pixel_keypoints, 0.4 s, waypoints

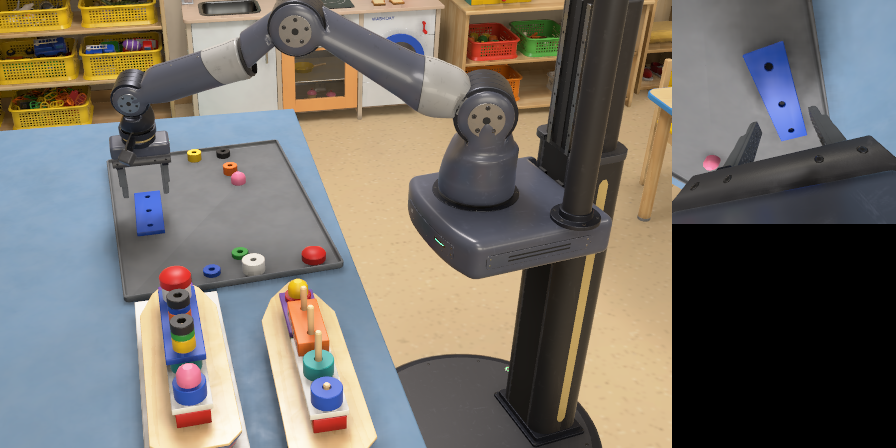R -383 -71 1684, -4 76 65, -97 12 -20, 68. Base. Camera 865, 0 -86 -51

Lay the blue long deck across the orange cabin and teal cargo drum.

R307405514335472514291479514 B500500500
